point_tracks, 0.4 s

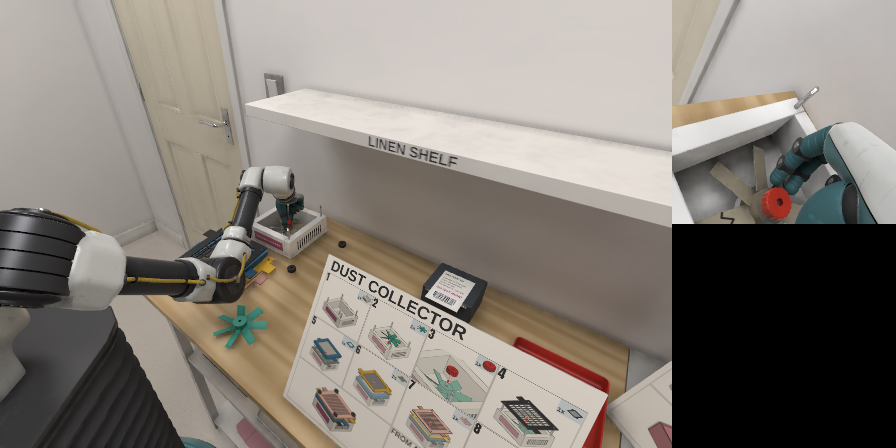R -157 -9 1077, 1 84 55, 5 -55 83, 30, tips 15 24 124, 24 69 125, 6 69 125, -10 41 66, -21 39 59. Base. Camera 647, -1 -83 -55
0: (282.7, 186.7, 1.011)
1: (284.8, 224.4, 1.056)
2: (287.6, 215.9, 1.098)
3: (0.015, 0.024, 0.124)
4: (0.024, 0.069, 0.125)
5: (0.006, 0.069, 0.125)
6: (-0.010, 0.041, 0.066)
7: (-0.021, 0.039, 0.059)
base: (0.000, 0.000, 0.000)

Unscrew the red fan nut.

0: (282.0, 186.5, 1.012)
1: (278.6, 222.5, 1.066)
2: (292.4, 217.4, 1.091)
3: (0.015, 0.025, 0.124)
4: (0.024, 0.069, 0.126)
6: (-0.010, 0.040, 0.066)
